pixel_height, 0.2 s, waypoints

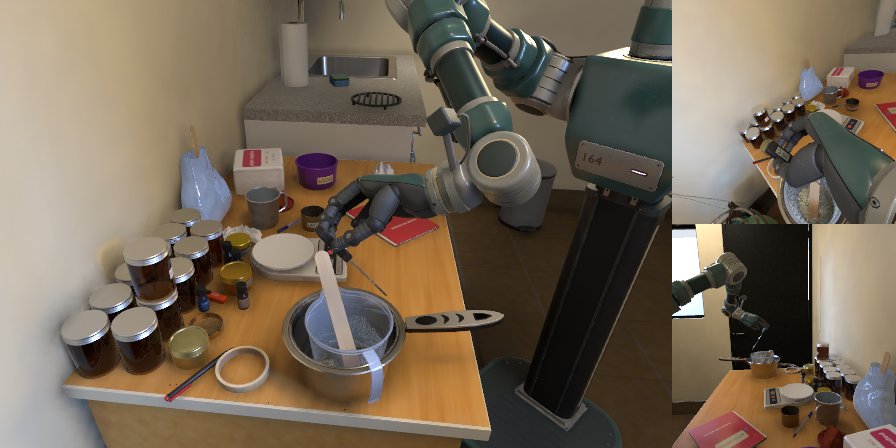R 1 307 486, -71 62 -34, -45 -2 90, 16, tips 16 34 123, 24 65 125, 6 64 124, -11 43 56, -22 42 51. Camera 584, 0 51 86, 100 -1 0

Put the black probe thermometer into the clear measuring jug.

R326247270498495502486t501515494i499489497m500493497r500500500l501500500
